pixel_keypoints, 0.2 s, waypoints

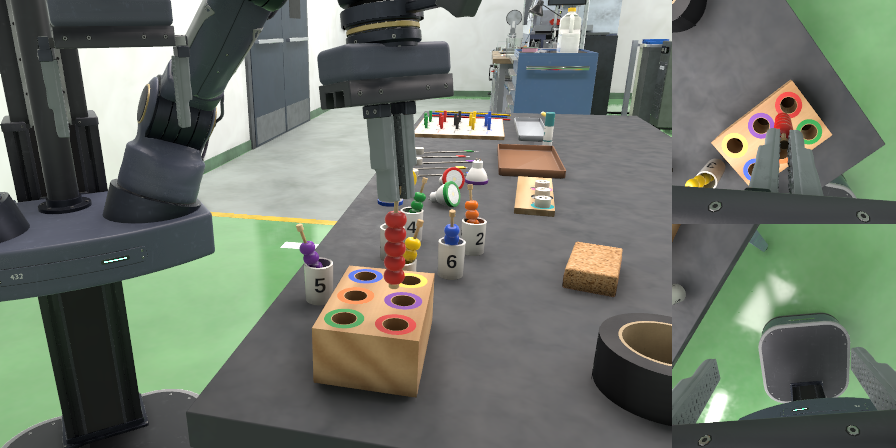R -222 -110 586, 1 94 33, -90 16 -42, 110. L 53 -34 497, 10 98 20, -84 19 -51, 7. Camera 324, -1 -94 -33

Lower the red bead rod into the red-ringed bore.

R274161501 L547270486549481488568475482
